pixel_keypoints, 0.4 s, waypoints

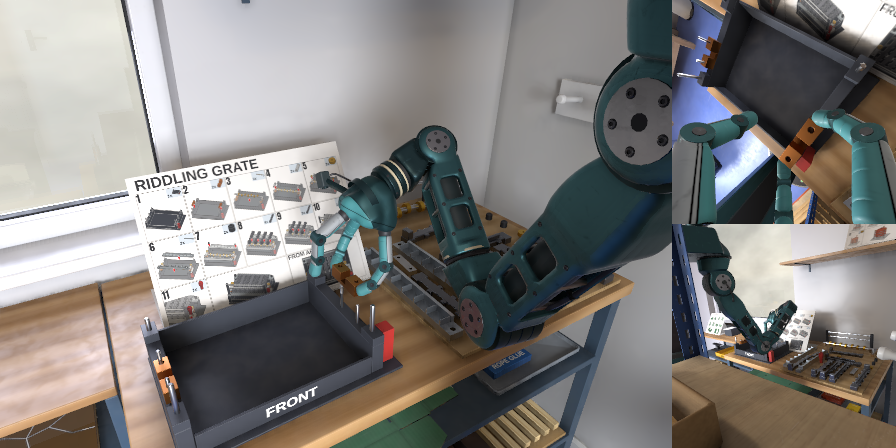R 4 76 731, -41 89 22, 76 19 62, 74, tips 0 -44 152, 40 23 153, -40 23 153. Base. Camera 562, -1 -89 -46

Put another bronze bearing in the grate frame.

R532477507483573512521581498t500500500i465480487m535480487 B500500500
